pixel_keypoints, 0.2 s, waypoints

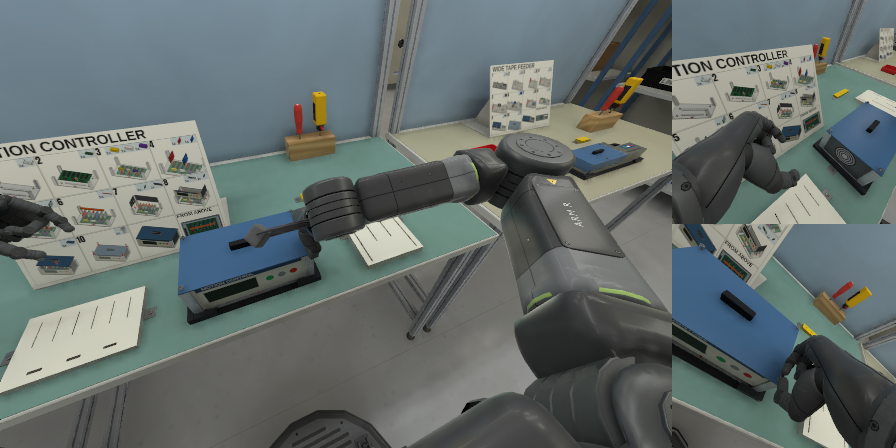R -58 52 519, 0 69 72, -39 -66 64, 0, tips 18 36 106, 19 55 108, 7 44 66, -10 41 59, -21 41 54. L -497 27 421, 62 53 57, 5 70 -71, 30, tips 15 -15 124, 15 -78 126, 6 -44 74, -10 -40 66, -22 -38 59. Base. Camera 502, 2 -71 -70

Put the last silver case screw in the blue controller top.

R467474502t500503499i501497498m500500500r500501499l501500500 L124460500205536504225507496t500501500i500500500m500500499r500500500l501500500 B500500500
